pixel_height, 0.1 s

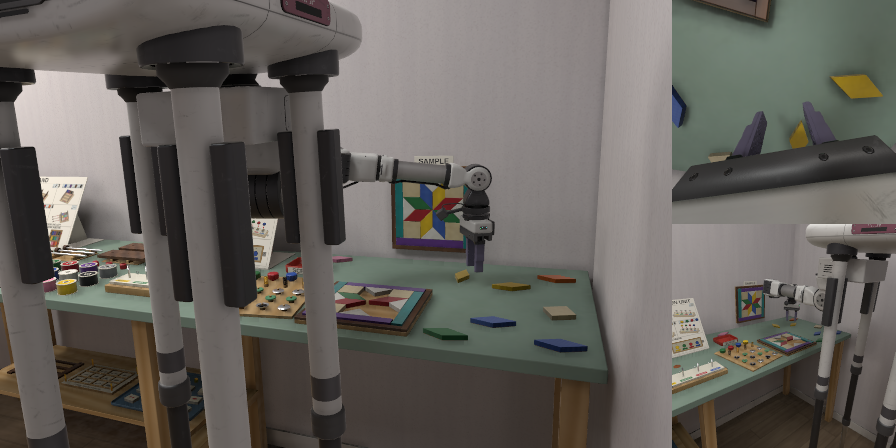R 339 402 1312, -1 100 -2, -9 2 100, 50. Base. Camera 479, -1 21 98, 100 4 0

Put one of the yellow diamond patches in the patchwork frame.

R494263073501491500500 B500500500
